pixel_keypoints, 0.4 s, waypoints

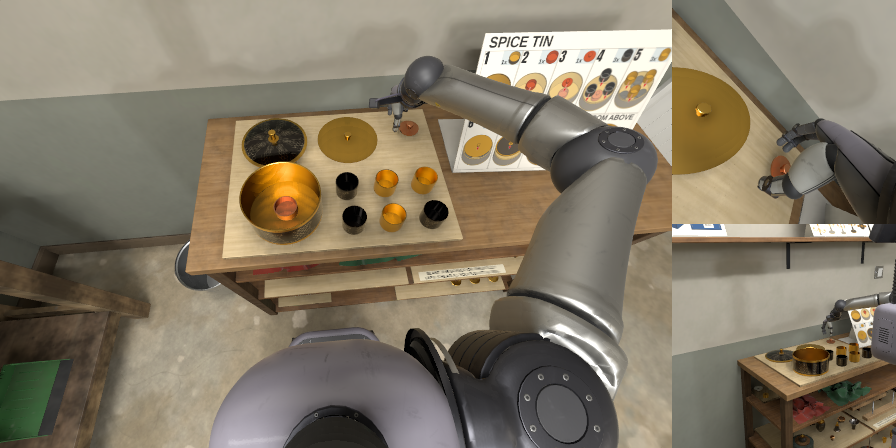R 146 -264 688, 1 46 89, 0 -89 46, 44, tips 12 11 105, 20 67 106, 6 68 105, -8 34 55. Base. Head -5 64. Camera 593, 0 -44 -90

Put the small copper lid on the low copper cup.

R588273566576348562573325553t500500500i500500500m500499500r500500500 B500500500 E500500
